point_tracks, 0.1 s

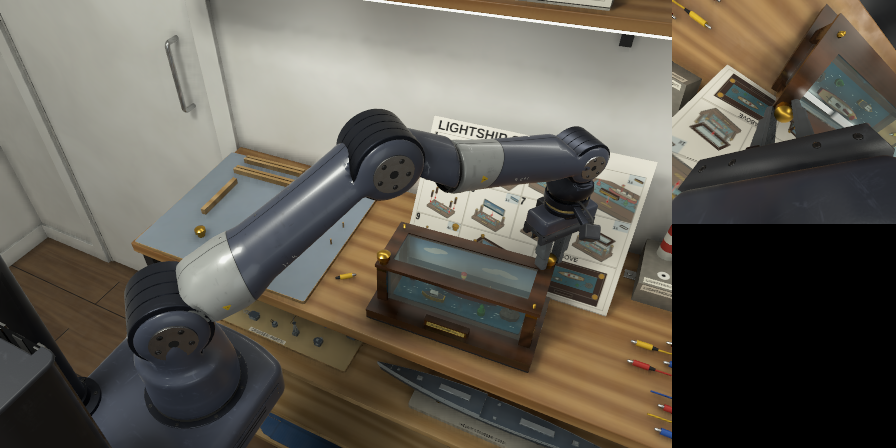R 382 62 1009, 5 75 66, -91 31 -28, 25. Base. Camera 877, -6 -75 -66
0: (562.5, 205.9, 0.929)
1: (558.1, 253.3, 1.015)
2: (538.2, 261.6, 1.002)
base: (0.000, 0.000, 0.000)

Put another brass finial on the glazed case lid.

0: (562.4, 206.1, 0.929)
1: (553.9, 257.5, 1.008)
2: (542.4, 257.5, 1.009)
